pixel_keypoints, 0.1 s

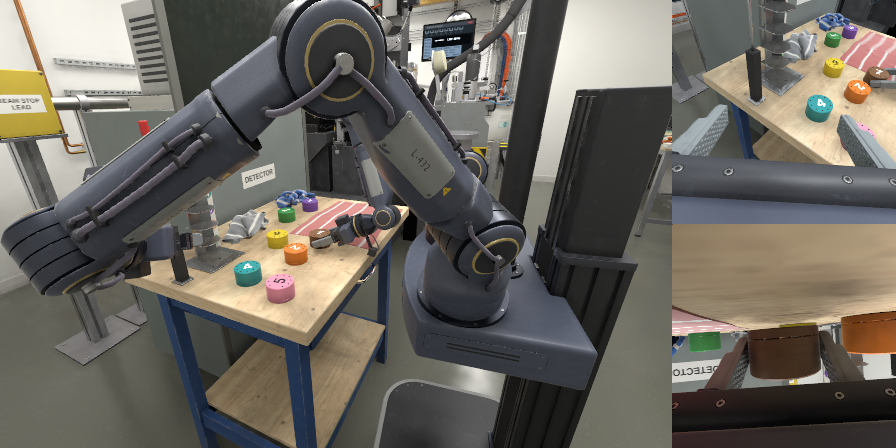R -47 47 965, -85 30 43, -32 36 -88, 66. L -298 33 523, -14 3 99, 99 -9 15, 110. Base. Camera 1247, -3 -93 -37

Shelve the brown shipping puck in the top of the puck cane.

R515488486487499482477514490 L287530501
